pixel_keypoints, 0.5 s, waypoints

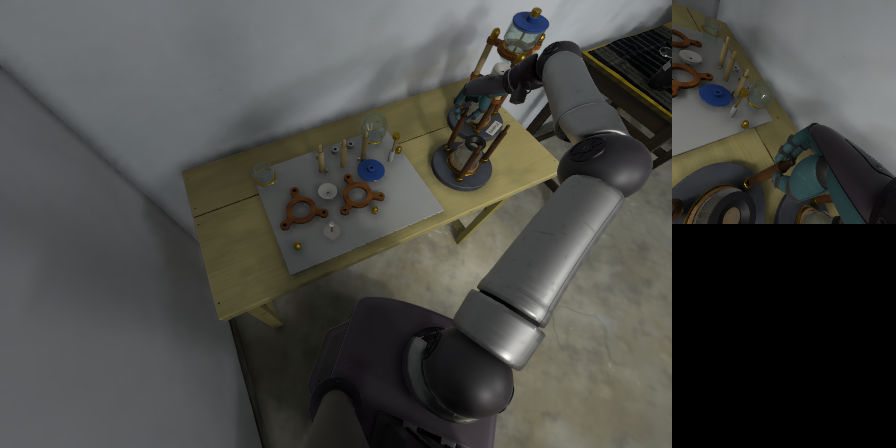R 373 -314 810, -3 43 90, -81 -54 23, 10, tips 15 34 124, 23 60 125, 6 57 125, -10 43 56, -22 42 51. Camera 749, 0 -45 -89

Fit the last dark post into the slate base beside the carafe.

R645289515628346515621341512t501514495i499493498m500494498r500500500l501498502
